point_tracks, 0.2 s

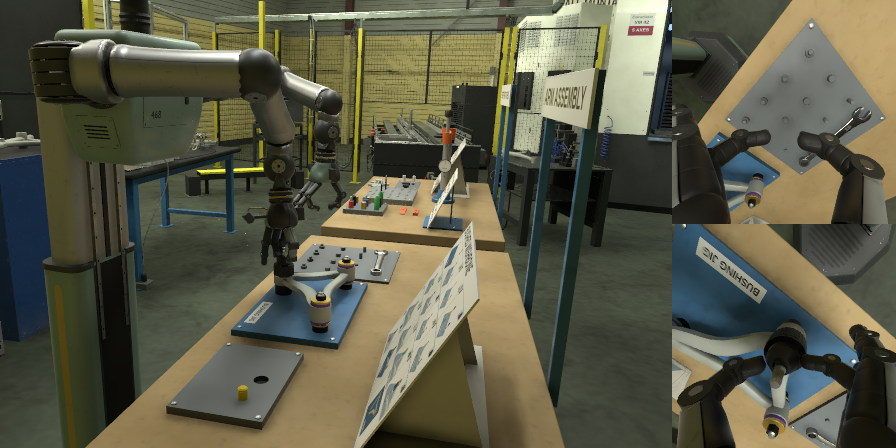R -126 94 1315, 5 100 7, -47 -4 88, 35, tips 0 -28 129, 23 79 144, 0 25 129, -23 89 140. L -36 -40 1601, -4 97 25, 89 -8 45, 27, tips 0 23 129, 23 -101 131, 0 -21 130, -23 -102 129. Base. Camera 499, 3 -97 -24
0: (280.8, 212.5, 1.306)
1: (287.9, 262.7, 1.291)
2: (279.1, 260.3, 1.339)
3: (0.000, -0.028, 0.129)
4: (0.023, 0.079, 0.144)
5: (0.000, 0.025, 0.129)
6: (-0.023, 0.089, 0.140)
10: (324.3, 169.5, 1.571)
11: (329.9, 208.9, 1.612)
12: (315.7, 210.0, 1.591)
13: (0.000, 0.023, 0.129)
14: (0.023, -0.101, 0.131)
15: (0.000, -0.021, 0.130)
16: (-0.023, -0.102, 0.129)
base: (0.000, 0.000, 0.000)

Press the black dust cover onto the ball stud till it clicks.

0: (280.8, 212.7, 1.306)
1: (288.8, 263.1, 1.286)
2: (278.4, 260.2, 1.344)
3: (0.000, -0.031, 0.129)
4: (0.023, 0.093, 0.136)
5: (0.000, 0.033, 0.130)
6: (-0.023, 0.095, 0.136)
10: (324.3, 169.4, 1.571)
11: (329.9, 208.9, 1.612)
12: (315.8, 210.0, 1.591)
14: (0.023, -0.103, 0.129)
16: (-0.023, -0.102, 0.130)
